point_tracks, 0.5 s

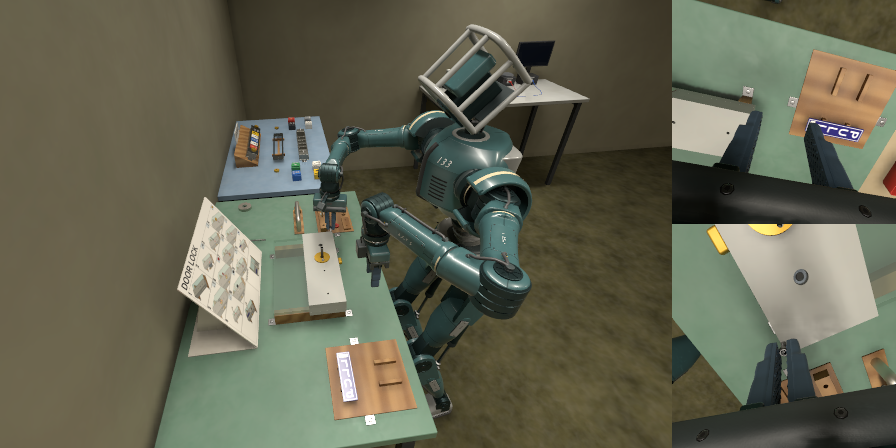R -19 5 1272, 1 81 59, -100 -5 8, 8. L 96 133 932, 1 81 59, 14 58 -80, 42. Base. Camera 887, -1 -81 -59
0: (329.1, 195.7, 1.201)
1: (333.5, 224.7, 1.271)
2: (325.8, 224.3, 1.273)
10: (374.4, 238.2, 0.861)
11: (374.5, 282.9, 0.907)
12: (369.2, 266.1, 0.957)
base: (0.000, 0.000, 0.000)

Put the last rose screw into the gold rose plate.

0: (319.7, 209.1, 1.118)
1: (324.1, 239.3, 1.188)
2: (318.1, 239.1, 1.189)
10: (374.4, 238.3, 0.861)
11: (374.5, 282.9, 0.907)
12: (369.3, 266.1, 0.957)
